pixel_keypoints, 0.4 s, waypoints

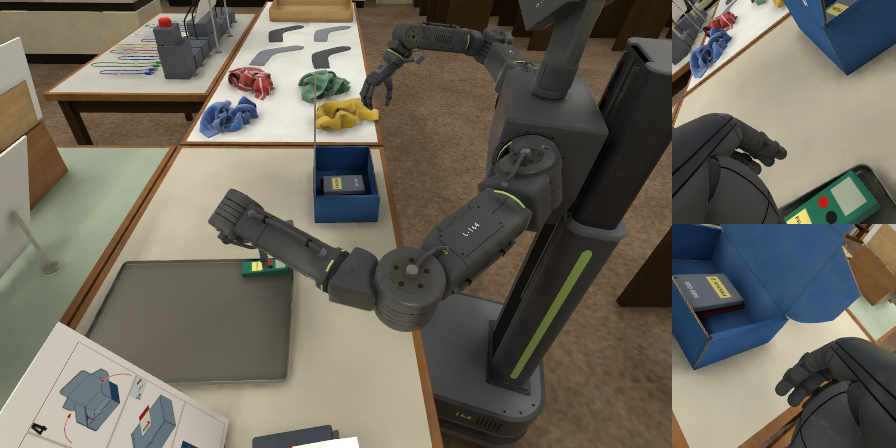R 128 -360 1170, 4 80 60, -90 29 -33, 44, tips 13 11 104, 18 68 105, 3 68 105, -11 69 102, -23 70 92. L -151 52 820, 8 74 67, 17 65 -74, 80, tips 13 8 104, 17 -83 106, 4 -86 105, -11 -86 102, -24 -85 87. Base. Camera 642, 1 -76 -65

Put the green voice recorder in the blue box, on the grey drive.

R542258500551317501531323499t500499500i500501500m500500500r500500500l500500500 L416497524430579531428539513t500490500i500507499m500511500r500511500l501508504 B500500500
